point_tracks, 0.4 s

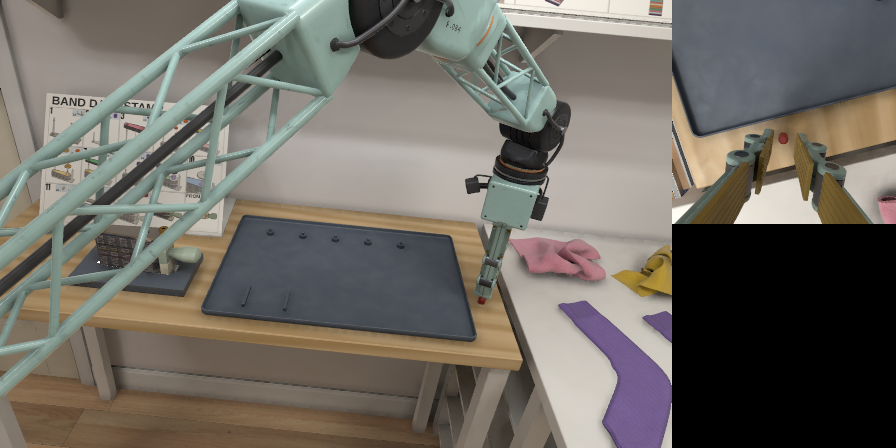R 305 116 998, -8 85 52, 44 -44 79, 29. Base. Camera 644, 8 -85 -52
0: (500.7, 230.3, 0.936)
1: (483.4, 287.0, 0.978)
2: (488.2, 274.1, 1.017)
base: (0.000, 0.000, 0.000)

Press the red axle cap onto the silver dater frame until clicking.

0: (497.6, 241.2, 0.948)
1: (480.7, 296.7, 0.990)
2: (485.6, 283.6, 1.029)
